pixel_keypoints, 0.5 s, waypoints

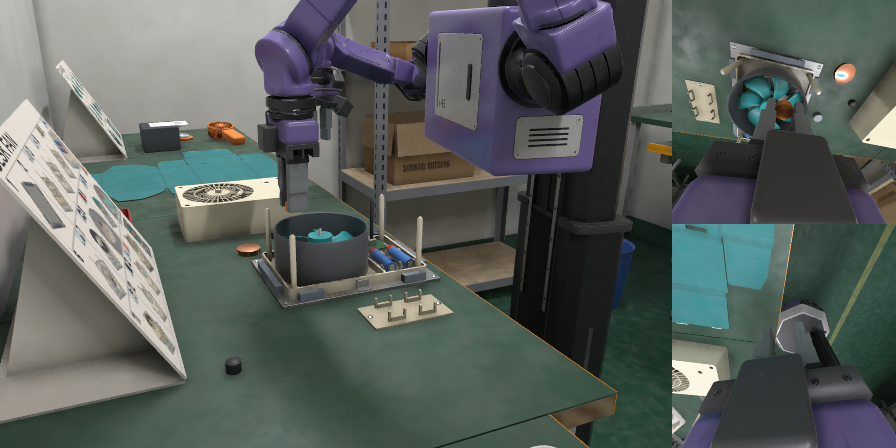R -40 -209 1368, 1 95 32, 74 -22 63, 31. L -63 -35 858, 0 94 33, -40 -30 87, 25. Base. Camera 1163, -1 -95 -32

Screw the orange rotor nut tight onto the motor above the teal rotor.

R481290500474369500490365500 L480359500480478487485483512 B500500500
